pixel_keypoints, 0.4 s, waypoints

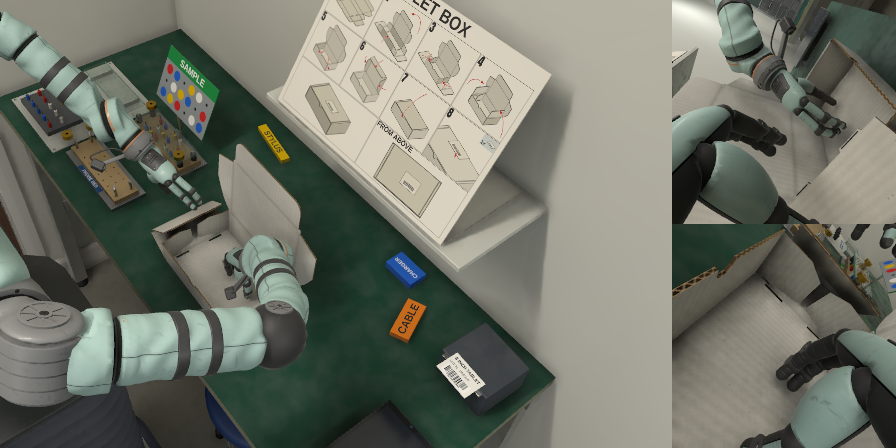R -194 116 1453, -6 65 76, -54 -66 52, 53, tips 13 7 105, 18 72 106, 3 72 105. L -313 -55 1457, 34 60 73, -73 -33 61, 81, tips 13 7 104, 18 -86 105, 3 -86 106. Base. Camera 1216, 6 -65 -76

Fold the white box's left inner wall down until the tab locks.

R401537508413612507395571509t500499500i500500500m500500500 L307389521328455507354461503t500500500i500499499m500500500 B500500500
